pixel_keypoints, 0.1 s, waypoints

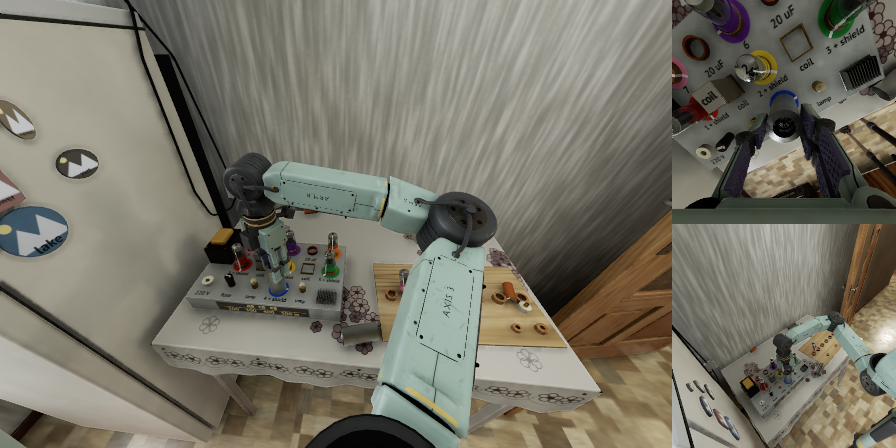R -155 108 556, 0 79 61, 80 37 -48, 41. Base. Head 20 38. Camera 566, 0 -79 -62

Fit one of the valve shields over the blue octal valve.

R429516518431562511444577521 B500500500 E504500
